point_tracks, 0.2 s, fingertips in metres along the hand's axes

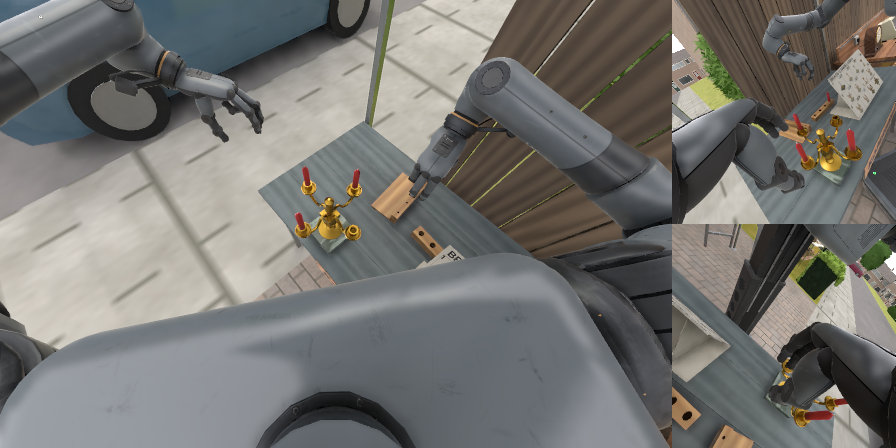R 222 -92 552, 0 39 92, -66 69 -29, 36, tips 17 20 124, 26 73 125, 6 73 124, -13 40 67. L -223 -217 520, 24 58 78, -96 25 10, 67, tips 17 -5 124, 27 -88 125, 6 -88 125, -13 -41 67. Base. Head -11 66. Camera 833, 0 -41 -91
0: (447.3, 152.5, 0.442)
1: (431.0, 178.5, 0.561)
2: (418.5, 193.2, 0.544)
3 thumb: (0.017, 0.020, 0.124)
4 index: (0.026, 0.073, 0.125)
5 middle: (0.006, 0.073, 0.124)
6 ring: (-0.013, 0.040, 0.067)
10: (203.1, 72.4, 0.427)
11: (221.9, 135.0, 0.525)
12: (256.4, 123.9, 0.515)
13 thumb: (0.017, -0.005, 0.124)
14 index: (0.027, -0.088, 0.125)
15 middle: (0.006, -0.088, 0.125)
16 ring: (-0.013, -0.041, 0.067)
base: (0.000, 0.000, 0.000)
head: (-0.193, 1.152)

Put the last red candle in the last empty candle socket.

0: (470.5, 167.2, 0.440)
1: (448.9, 190.1, 0.559)
2: (438.4, 206.1, 0.541)
3 thumb: (0.017, 0.021, 0.124)
6 ring: (-0.013, 0.041, 0.067)
10: (203.2, 72.3, 0.426)
11: (221.9, 135.0, 0.524)
12: (256.5, 123.9, 0.515)
